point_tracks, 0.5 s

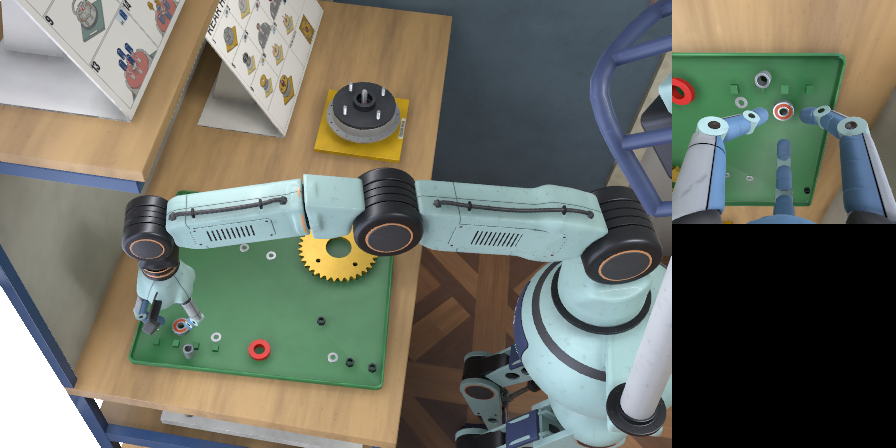R -274 154 1367, 0 59 81, -81 -48 34, 42, tips 0 -29 147, 25 14 146, -25 14 146. Base. Camera 1255, 1 -59 -81
0: (163.3, 275.1, 1.270)
1: (188.7, 321.9, 1.357)
2: (162.0, 303.1, 1.378)
3: (0.000, -0.029, 0.147)
4: (0.025, 0.014, 0.146)
5: (-0.025, 0.014, 0.146)
base: (0.000, 0.000, 0.000)

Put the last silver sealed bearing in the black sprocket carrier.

0: (164.3, 276.9, 1.276)
1: (189.5, 323.4, 1.362)
2: (162.8, 304.5, 1.383)
3: (0.000, -0.030, 0.146)
